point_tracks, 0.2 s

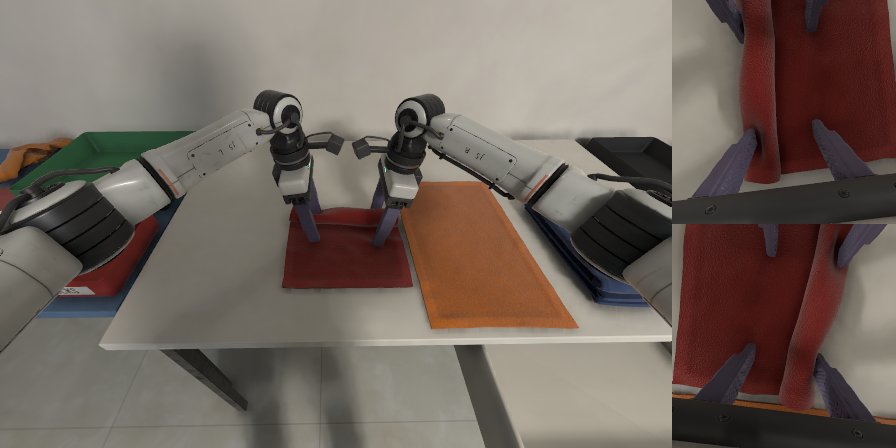R 92 5 615, -17 69 71, 0 -72 70, 78. L -49 -5 619, 17 68 72, 0 73 -69, 78. Base. Head 0 46. Camera 1285, 0 -70 -72
0: (391.6, 183.6, 0.530)
1: (377.5, 241.6, 0.581)
2: (372.9, 210.6, 0.649)
10: (299.8, 179.7, 0.533)
11: (312.4, 237.2, 0.585)
12: (314.6, 206.5, 0.652)
base: (0.000, 0.000, 0.000)
head: (0.001, 0.799)

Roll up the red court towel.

0: (390.9, 183.7, 0.532)
1: (376.7, 240.1, 0.585)
2: (372.6, 211.8, 0.648)
10: (299.8, 178.9, 0.533)
11: (312.4, 236.8, 0.584)
12: (314.6, 206.3, 0.652)
head: (0.001, 0.798)
